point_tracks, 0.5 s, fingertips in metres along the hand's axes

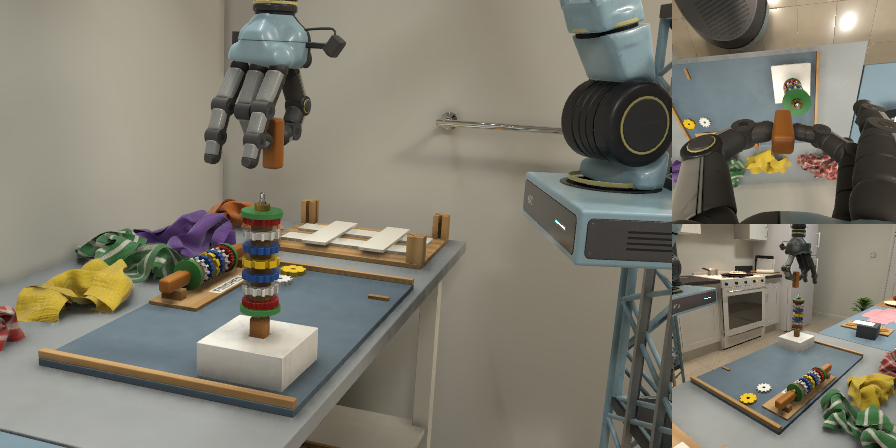R -89 -109 1087, -4 97 22, -47 18 -87, 18, tips 0 -23 157, 30 99 175, 0 18 159, -30 95 176. Camera 1243, 4 -98 -22
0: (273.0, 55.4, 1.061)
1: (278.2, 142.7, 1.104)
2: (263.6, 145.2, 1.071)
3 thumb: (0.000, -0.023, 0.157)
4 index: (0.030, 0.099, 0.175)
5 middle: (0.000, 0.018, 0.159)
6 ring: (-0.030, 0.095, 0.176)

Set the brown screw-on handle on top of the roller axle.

0: (263.8, 68.6, 1.041)
1: (265.6, 157.7, 1.077)
2: (258.3, 159.6, 1.056)
3 thumb: (0.000, -0.012, 0.152)
5 middle: (0.000, 0.000, 0.150)
